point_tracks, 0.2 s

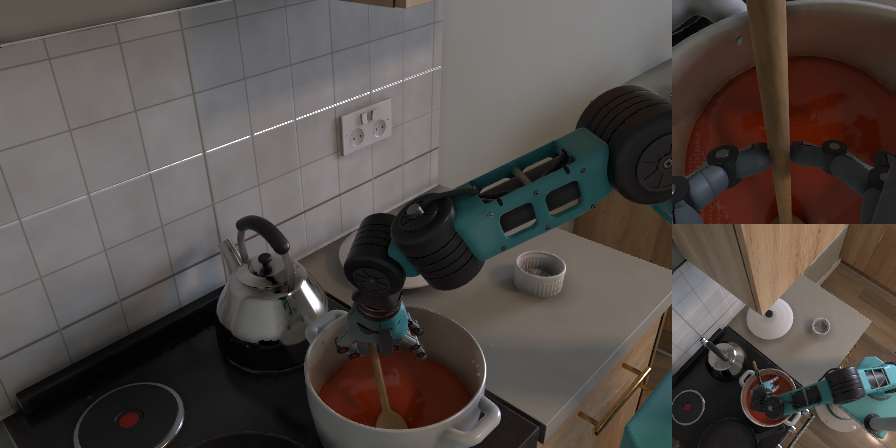R 55 183 869, 1 65 76, 98 -17 12, 9, tips 0 -15 107, 19 72 119, 0 9 110, -19 65 122. Camera 693, -5 -86 -50
0: (376.6, 304.2, 0.778)
1: (363.4, 352.3, 0.867)
2: (383.2, 348.4, 0.871)
3: (0.000, -0.015, 0.107)
4: (0.019, 0.072, 0.119)
5: (0.000, 0.009, 0.110)
6: (-0.019, 0.065, 0.122)

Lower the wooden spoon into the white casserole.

0: (376.6, 304.2, 0.778)
1: (359.1, 353.1, 0.866)
2: (387.5, 347.5, 0.872)
3: (0.000, -0.023, 0.108)
4: (0.019, 0.077, 0.116)
5: (0.000, 0.018, 0.108)
6: (-0.019, 0.074, 0.118)
